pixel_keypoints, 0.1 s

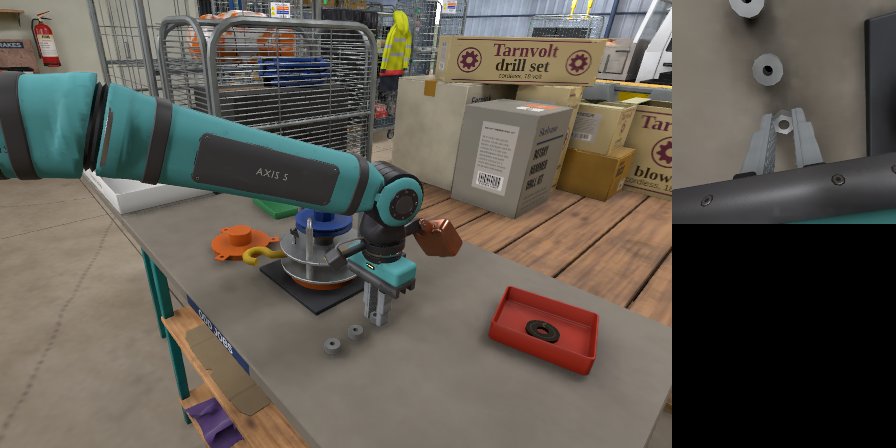R 70 156 674, -3 90 43, -65 -35 68, 17. Base. Camera 454, 2 -90 -43

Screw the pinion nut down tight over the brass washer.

R541506485541604495532595478 B500500500
